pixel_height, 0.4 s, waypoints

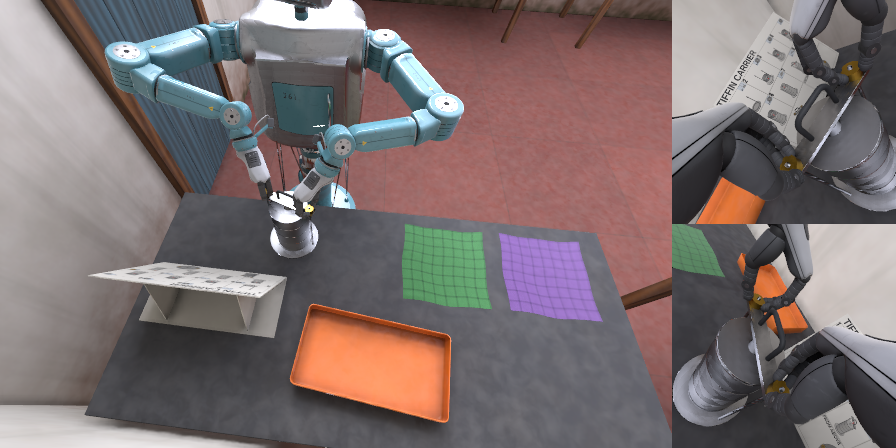R -198 734 557, 0 100 0, 37 0 -93, 15, tips 16 32 123, 21 62 124, 4 63 124. L -68 734 495, 0 100 0, 71 0 70, 16, tips 16 -31 124, 21 -63 125, 3 -62 124. Base. Camera 965, 1 86 51, 100 -2 0

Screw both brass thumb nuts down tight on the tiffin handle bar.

R265189231500501500486t501525489i499484494m500492497 L308206232500546500485t500480493i500513495m501506498 B500500500
